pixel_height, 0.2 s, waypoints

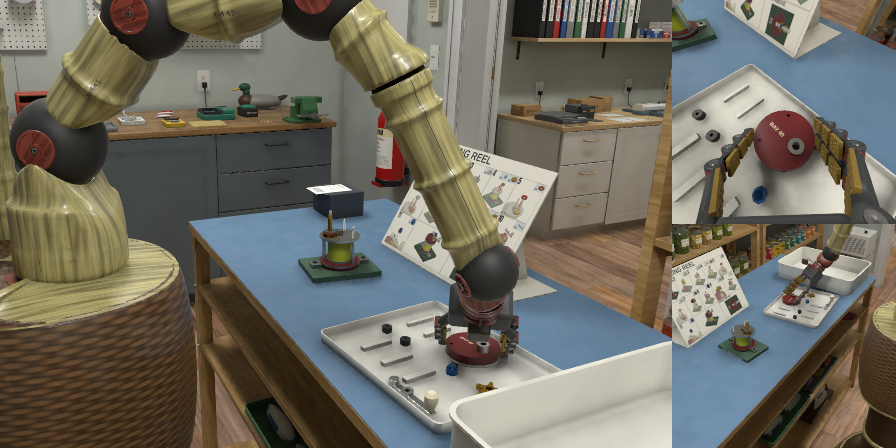R 243 519 1002, 13 72 68, 98 0 -18, 91. Camera 553, 1 30 95, 100 -2 0

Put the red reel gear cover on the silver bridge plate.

R473329051500501500494
